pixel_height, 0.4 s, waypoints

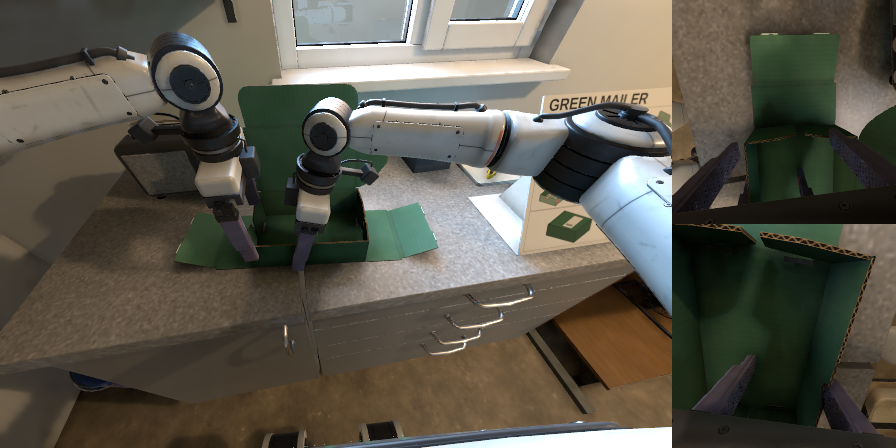R -76 389 299, -26 96 -3, 5 -2 -100, 80. L -162 330 307, -1 100 8, -17 -8 98, 126. Base. Head -5 47. Camera 407, 0 73 68, 100 0 0

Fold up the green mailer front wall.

R299247014498500499499 L253225065507500500487 B500500500
